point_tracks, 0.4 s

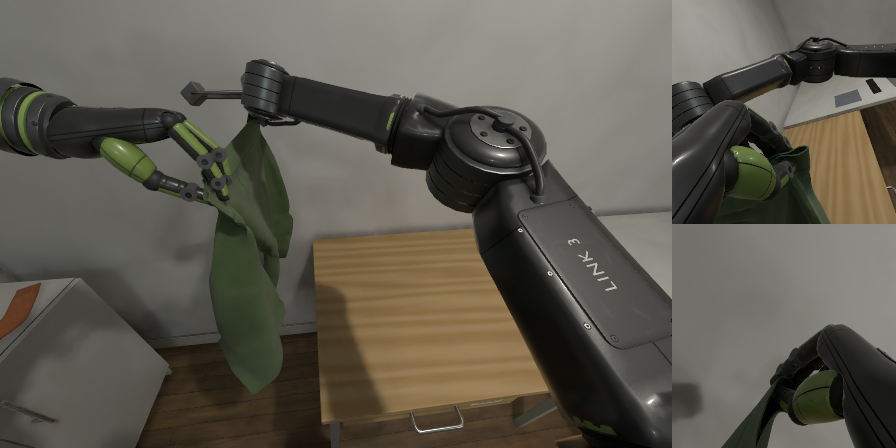R -182 -245 537, -24 22 94, -21 -96 18, 0, tips 15 45 122, 21 55 126, 3 54 125, -12 48 122, -28 50 109. L -147 -32 274, 55 69 47, -78 63 -1, 0, tips 16 -47 121, 20 -60 126, 4 -57 124, -12 -53 122, -27 -55 110. Base. Head -6 38. Camera 1447, 0 -79 -61
0: (250.5, 72.5, 0.424)
1: (256.3, 119.9, 0.535)
2: (255.0, 112.2, 0.539)
3: (0.015, 0.045, 0.122)
4: (0.021, 0.055, 0.126)
5: (0.003, 0.054, 0.125)
6: (-0.012, 0.048, 0.122)
7: (-0.028, 0.050, 0.109)
10: (106.3, 99.3, 0.218)
11: (202.8, 200.8, 0.274)
12: (216.2, 190.1, 0.274)
13: (0.016, -0.047, 0.121)
14: (0.020, -0.060, 0.126)
15: (0.004, -0.057, 0.124)
16: (-0.012, -0.053, 0.122)
17: (-0.027, -0.055, 0.110)
base: (0.000, 0.000, 0.000)
head: (-0.107, 0.656)

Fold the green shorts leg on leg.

0: (256.6, 102.2, 0.458)
1: (261.0, 143.3, 0.568)
2: (259.8, 136.2, 0.572)
3: (0.019, 0.069, 0.110)
4: (0.019, 0.037, 0.118)
5: (0.005, 0.048, 0.121)
10: (140.5, 152.6, 0.252)
11: (215.9, 236.4, 0.306)
12: (228.5, 227.5, 0.307)
13: (0.019, -0.067, 0.110)
14: (0.020, -0.040, 0.118)
15: (0.005, -0.052, 0.122)
17: (-0.028, -0.055, 0.109)
